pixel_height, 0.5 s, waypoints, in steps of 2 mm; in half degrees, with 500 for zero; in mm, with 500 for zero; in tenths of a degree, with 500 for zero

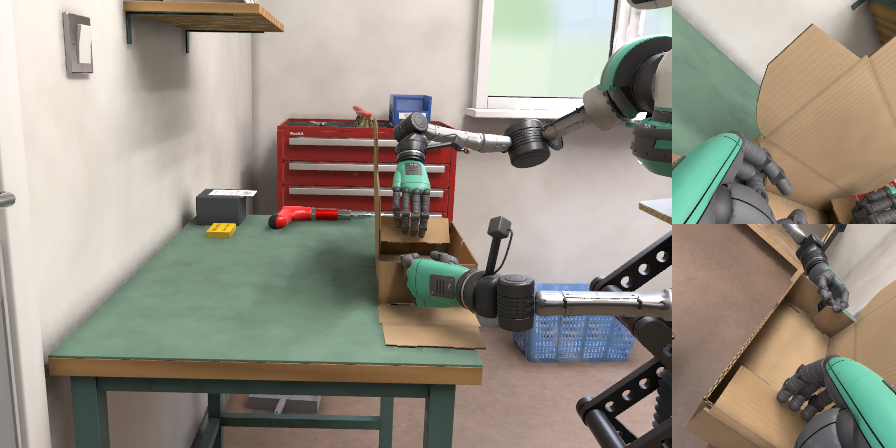R 175 302 1304, -1 100 0, -2 0 -100, 53, tips 16 12 124, 21 80 126, 4 80 125, -12 77 122, -28 77 109. L 154 293 1032, 4 3 100, 100 -4 -4, 7, tips 19 -31 123, 17 -63 123, 6 -44 68, -10 -40 61, -21 -40 55. Base. Camera 1152, 0 22 97, 100 -2 0

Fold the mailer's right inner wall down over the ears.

R416226425500500500498t500501501i500501500m500500501r500498500l500500500 L424262426500500499523t496516502i498484503m500500499r500498498l500500498 B500500500
